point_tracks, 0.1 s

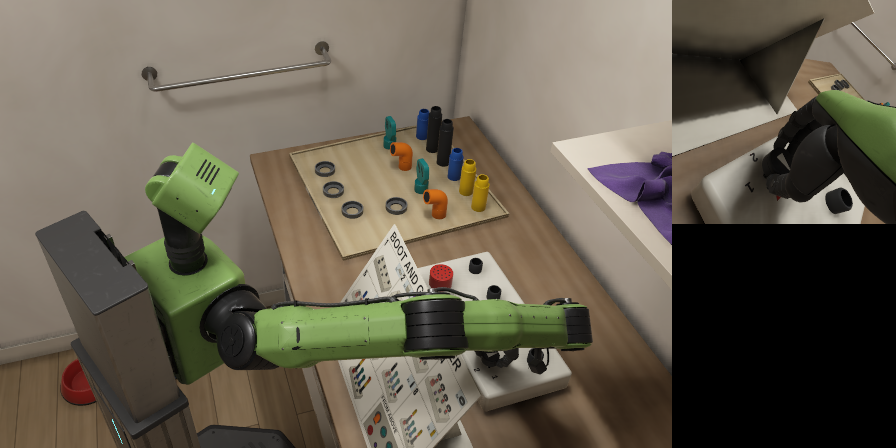R 305 257 1341, -3 67 74, -72 -53 45, 26, tips 16 26 124, 24 67 125, 7 67 125, -10 43 56. Base. Camera 1187, -2 -75 -67
0: (503.3, 319.5, 1.252)
1: (500.3, 361.3, 1.331)
2: (480.8, 346.8, 1.351)
3: (0.016, 0.026, 0.124)
4: (0.024, 0.067, 0.125)
5: (0.007, 0.067, 0.125)
6: (-0.010, 0.043, 0.056)
base: (0.000, 0.000, 0.000)

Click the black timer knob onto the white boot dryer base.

0: (503.2, 320.3, 1.254)
1: (497.1, 359.6, 1.337)
2: (483.8, 349.8, 1.351)
3: (0.016, 0.039, 0.121)
4: (0.023, 0.061, 0.123)
5: (0.006, 0.060, 0.123)
6: (-0.010, 0.042, 0.056)
